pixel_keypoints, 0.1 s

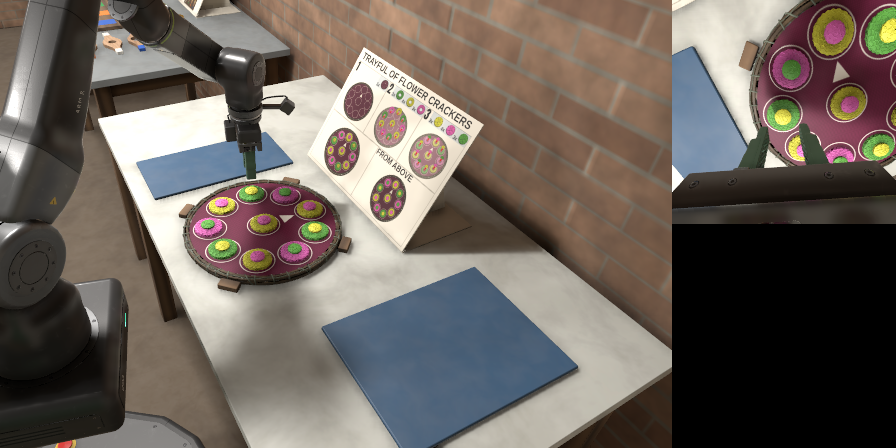R -189 -124 1164, -4 77 63, 25 62 -74, 38. Base. Camera 739, 4 -77 -63

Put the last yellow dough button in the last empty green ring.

R406308465408371478412404456 B500500500
